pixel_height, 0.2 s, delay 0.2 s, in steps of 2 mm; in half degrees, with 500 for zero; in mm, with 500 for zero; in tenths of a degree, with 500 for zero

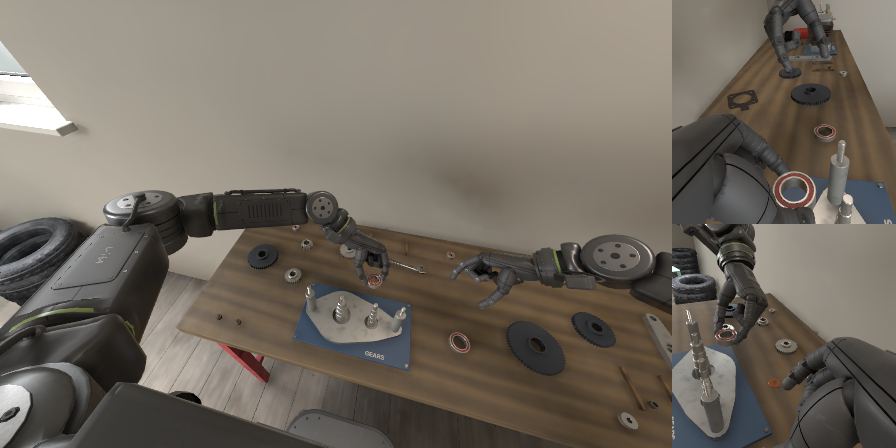R 262 421 226, -51 82 -28, -48 0 88, 37, tips 13 6 104, 13 74 105, 5 36 62, -8 34 56, -18 33 50. L 86 463 275, 14 82 -55, -97 0 -23, 18, tips 14 -18 105, 12 -59 105, 5 -38 53, -9 -36 47, -18 -35 43. Base. Camera 1430, 0 72 69, 100 0 0

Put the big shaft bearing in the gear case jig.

R468323455500500500499t500500500i500500500m500500500r500500500l500500499 L373277484500500500485t500490498i501510498m500500500r500500500l500500500 B500500500
